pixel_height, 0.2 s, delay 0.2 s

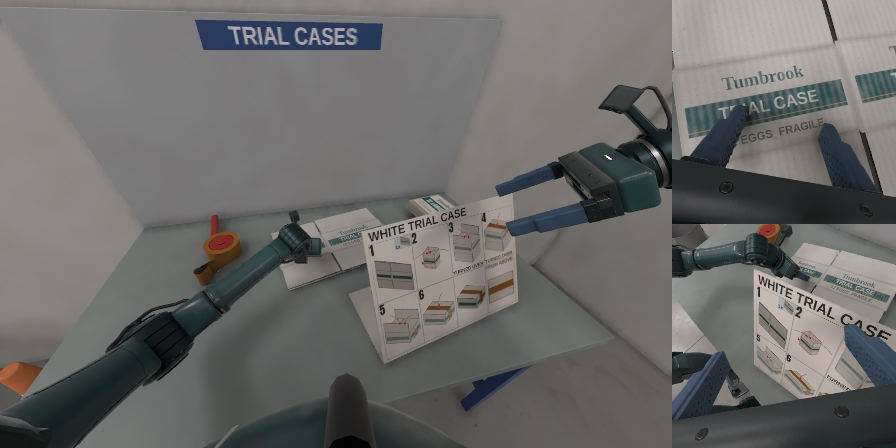R 272 192 291, -71 63 30, 40 2 92, 110. L -96 521 515, 1 81 59, 100 -1 -1, 70. Base. Camera 547, 0 62 79, 100 0 0

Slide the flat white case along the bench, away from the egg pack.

R510204356 L305263019498477502500 B500500500
